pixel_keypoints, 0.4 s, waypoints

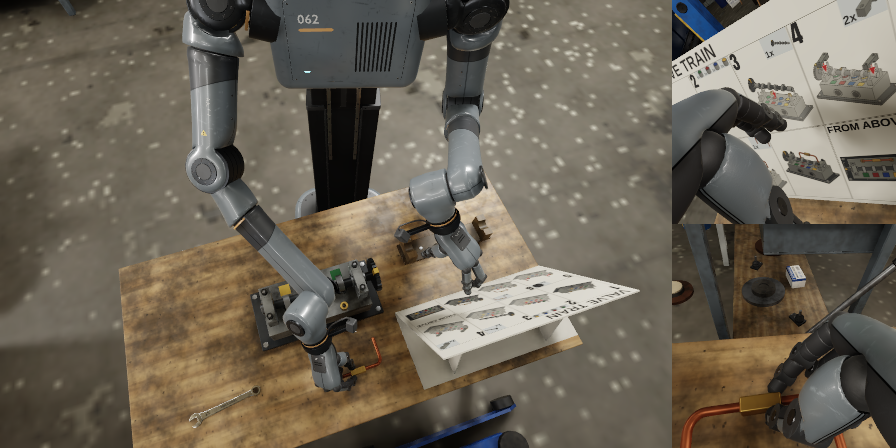R 33 347 913, 51 32 80, -15 95 -28, 1, tips 16 34 123, 24 58 125, 6 45 63, -14 42 56. L 248 101 865, 1 46 89, -76 -57 30, 96, tips 17 12 122, 29 -106 123, 6 -107 125, -13 -40 67. Base. Camera 1819, 0 -43 -90

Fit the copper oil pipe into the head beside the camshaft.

R486719496514717495513726497t504516494i499484493m500500501r500500500 L625534500t500493502i500502501m500502500r500500500
